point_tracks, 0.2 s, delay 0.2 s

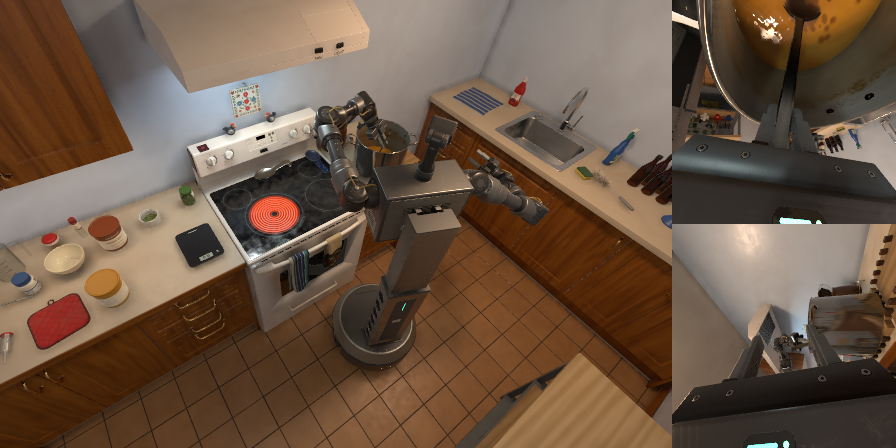R 751 -368 1823, -76 -65 5, -28 39 87, 60. L 250 -420 1767, 49 61 62, 58 -76 29, 21. Base. Camera 2302, 7 -63 -78
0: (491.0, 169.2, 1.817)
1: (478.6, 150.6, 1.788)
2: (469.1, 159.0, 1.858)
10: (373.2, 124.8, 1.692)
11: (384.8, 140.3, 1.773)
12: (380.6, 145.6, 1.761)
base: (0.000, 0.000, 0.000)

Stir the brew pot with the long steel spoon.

0: (491.1, 169.3, 1.818)
1: (478.7, 150.6, 1.789)
2: (469.2, 159.1, 1.859)
10: (371.1, 122.1, 1.718)
11: (379.6, 136.5, 1.813)
12: (377.5, 139.3, 1.810)
